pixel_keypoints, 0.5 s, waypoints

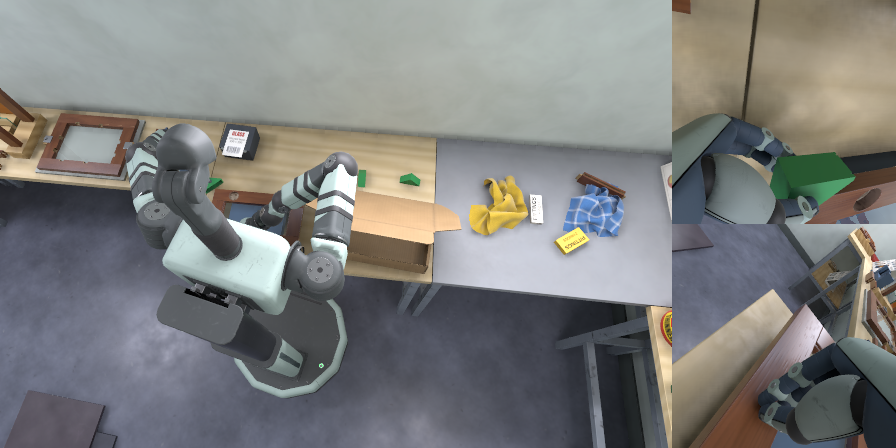R -288 43 1433, 3 39 92, -99 -10 8, 0, tips 13 35 104, 20 42 105, 5 41 105, -9 35 51. L -463 -151 1539, 81 53 -24, -3 -37 -93, 22, tips 12 -21 104, 19 -55 105, 5 -56 105, -8 -36 47. Base. Camera 1397, -4 -38 -92

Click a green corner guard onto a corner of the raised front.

R409499507t502520491i497490495m499491494r500501497 L352413500374436504376440495t502478493i499512496m500510496r500500500 B500500500
